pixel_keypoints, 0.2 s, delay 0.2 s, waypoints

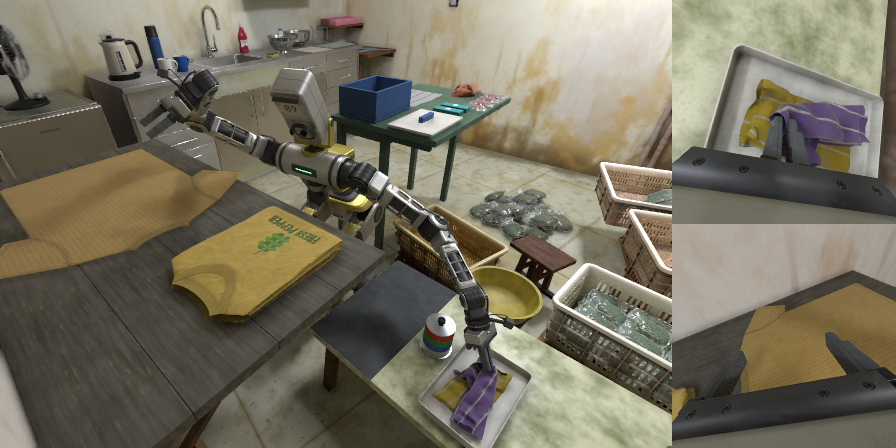R -538 -276 995, -74 66 -12, -54 -47 69, 110. L 454 421 1038, 25 96 8, -70 24 -67, 7. Base. Camera 1003, -2 -83 -56

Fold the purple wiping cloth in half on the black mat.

R346317500 L641656517649712522651708515 B500500500
